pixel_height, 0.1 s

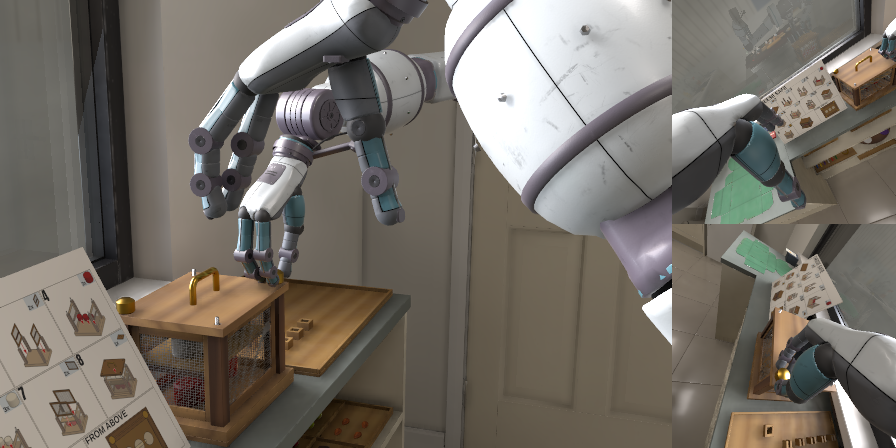R -92 355 1220, 3 100 3, -64 4 -77, 17, tips 21 38 153, 33 76 155, 9 76 154. L -26 133 665, 0 100 -1, 94 0 -33, 119, tips 21 14 152, 30 -130 154, 6 -130 154. Base. Camera 543, 0 23 97, 100 0 0

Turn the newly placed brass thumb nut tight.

R275268190500534501485t502509498i499495499m500497499 L303197410 B500500500
